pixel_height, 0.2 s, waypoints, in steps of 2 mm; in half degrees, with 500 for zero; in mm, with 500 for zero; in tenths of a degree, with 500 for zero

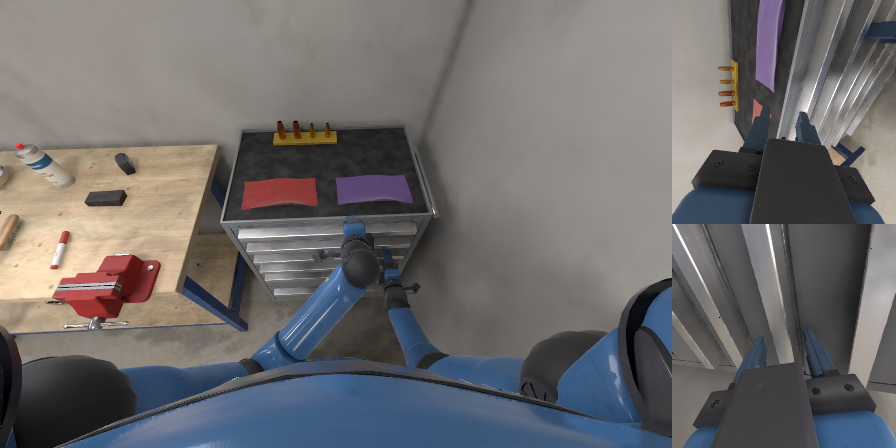R 193 925 441, -4 30 95, -2 -95 30, 54. L 40 613 385, -4 60 80, 3 80 -60, 38. Base. Camera 1657, 0 84 54, 100 0 0

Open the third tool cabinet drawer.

R384256365500500500500 L350227522500500500500
